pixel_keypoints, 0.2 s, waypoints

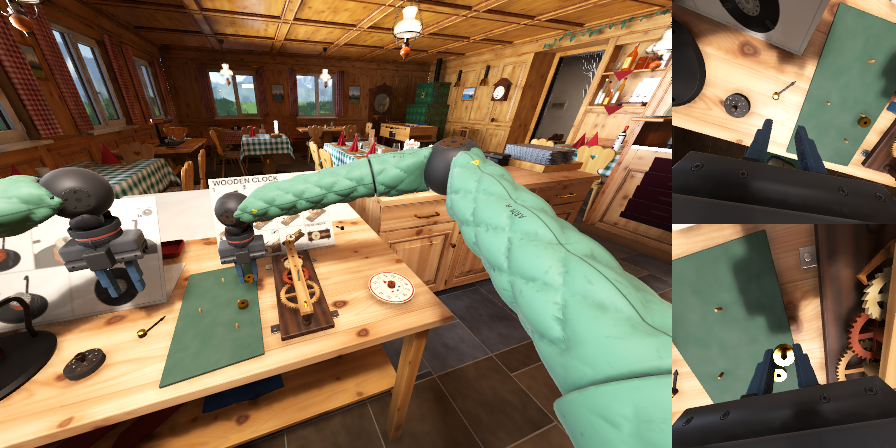R -248 152 659, 0 89 45, 94 -15 30, 25. L -441 134 490, 0 89 45, 92 -18 36, 32. Base. Camera 496, 1 -89 -45

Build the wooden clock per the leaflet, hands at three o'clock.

R413496518416552521424550512 L267520499 B500500500
